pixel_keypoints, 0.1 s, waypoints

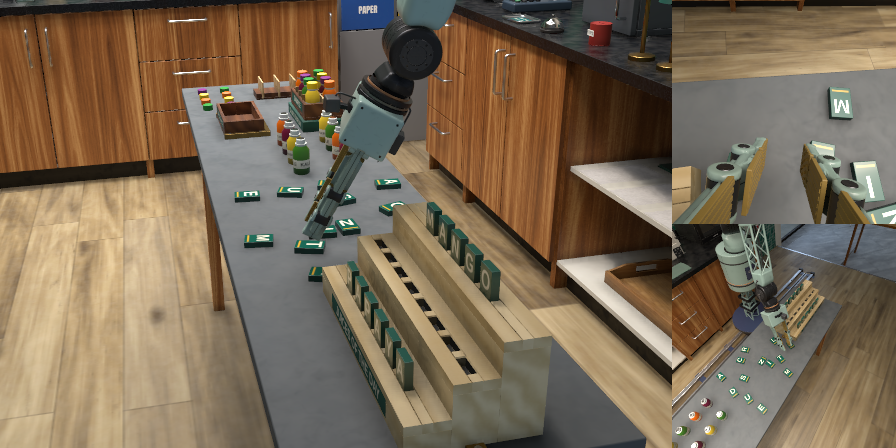R -32 -9 1448, -44 80 41, 4 -44 90, 40. Camera 642, -2 -92 -39

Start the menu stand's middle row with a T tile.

R523418546482501541485483540
